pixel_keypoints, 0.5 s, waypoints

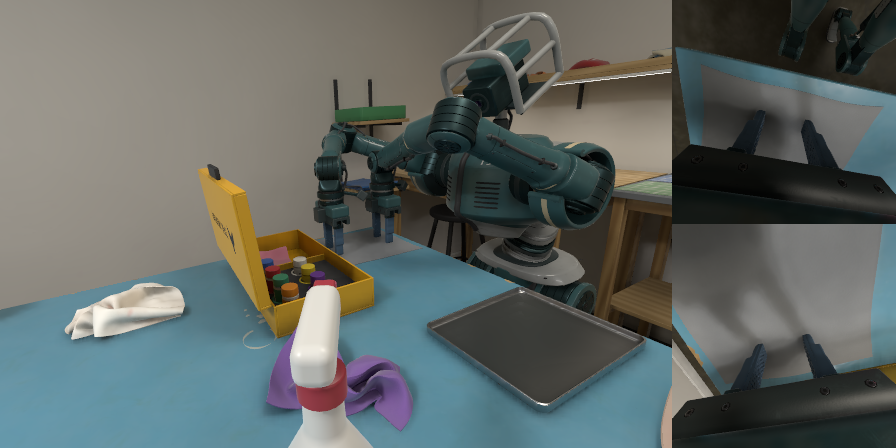R -5 61 929, 6 96 29, 44 23 -87, 50. L 134 33 994, 6 96 29, 44 24 -86, 50. Base. Camera 338, -6 -96 -29

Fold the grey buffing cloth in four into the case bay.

R494468501493529496502539505 L545455500552521504540512497
